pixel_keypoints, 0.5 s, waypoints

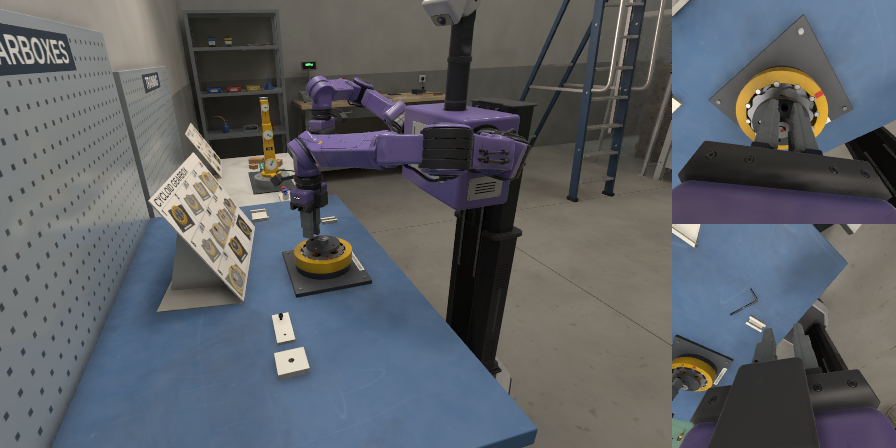R -43 -236 1295, 3 91 41, 47 -38 80, 26. L -63 19 970, 3 91 41, 53 -36 77, 17. Base. Camera 514, -3 -91 -41

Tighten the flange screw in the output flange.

R485343500 L472443500471505499478512501 B500500500
